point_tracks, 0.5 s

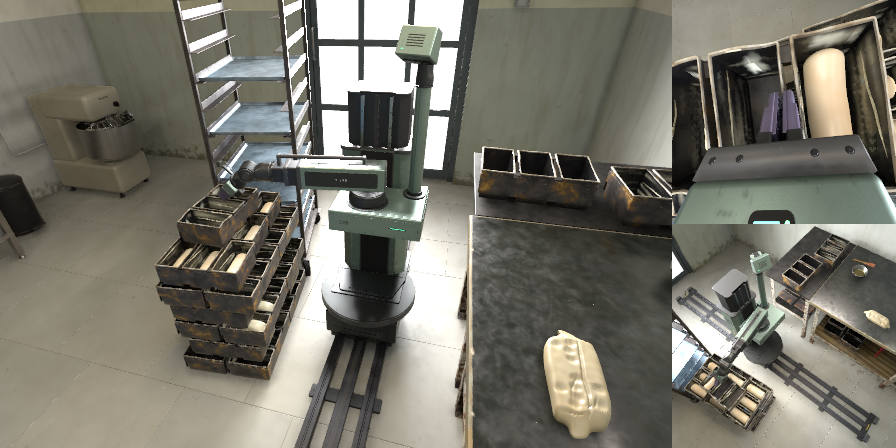R -467 -118 1627, -68 48 56, 29 -52 80, 3. Camera 1484, -3 -84 -54
0: (238.3, 179.0, 1.560)
1: (221.1, 195.9, 1.617)
2: (224.1, 193.3, 1.636)

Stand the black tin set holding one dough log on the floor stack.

0: (238.3, 180.0, 1.558)
1: (220.1, 196.9, 1.611)
2: (224.3, 193.0, 1.638)
